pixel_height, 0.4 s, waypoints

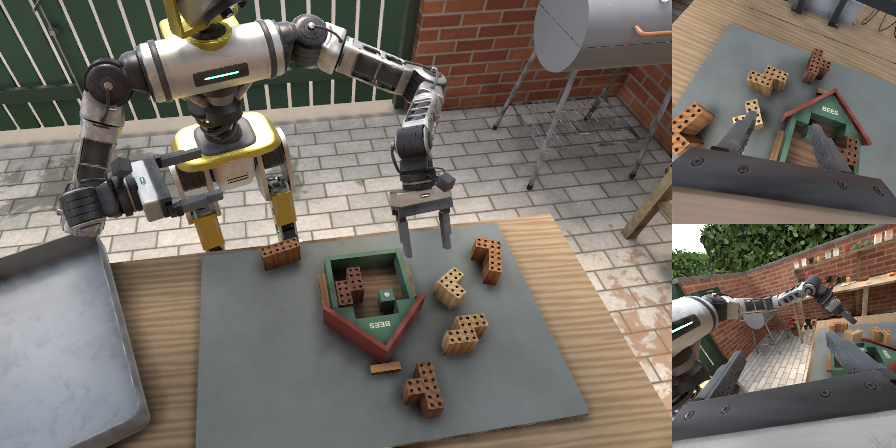R -232 605 618, 87 7 48, 48 2 -88, 110. L 194 740 556, 18 76 -63, -96 0 -27, 72. Base. Camera 916, 1 77 64, 100 -2 0

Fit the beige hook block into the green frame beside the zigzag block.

R204173311 L427246177500500500500 B500500481
